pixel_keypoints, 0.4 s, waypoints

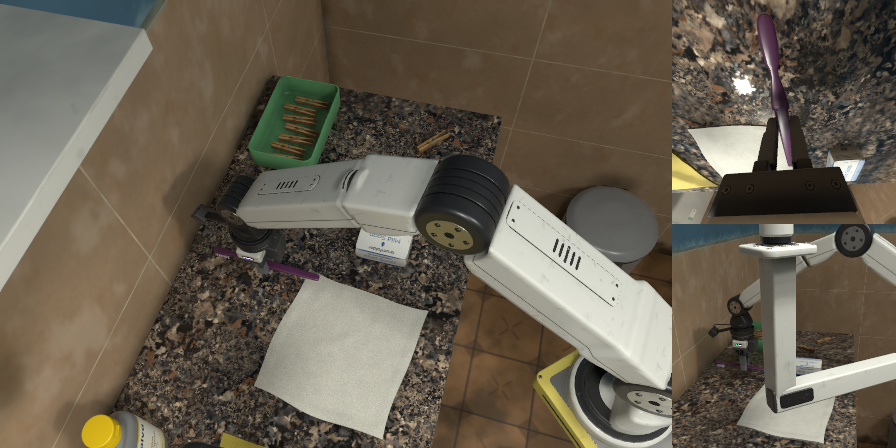R -118 63 963, 6 50 86, 29 -84 46, 13. Camera 1834, -7 -50 -86

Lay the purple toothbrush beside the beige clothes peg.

R499428537502494536505480530
